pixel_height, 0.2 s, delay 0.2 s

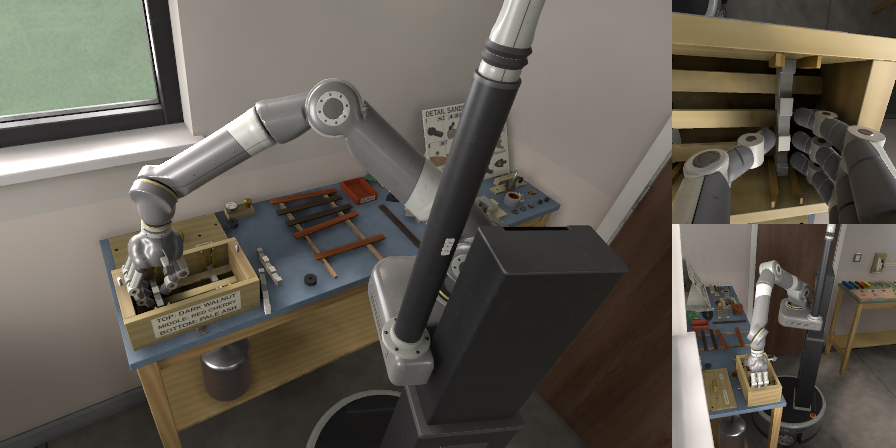R -345 802 679, -14 99 -9, -85 -16 -50, 19, tips 0 -22 176, 30 20 178, 0 20 178, -30 20 178. Base. Camera 866, 7 63 77, 99 -11 0

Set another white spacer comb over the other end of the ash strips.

R154270119500500500501t500500500i500500500m500500500r500500500 B500500500
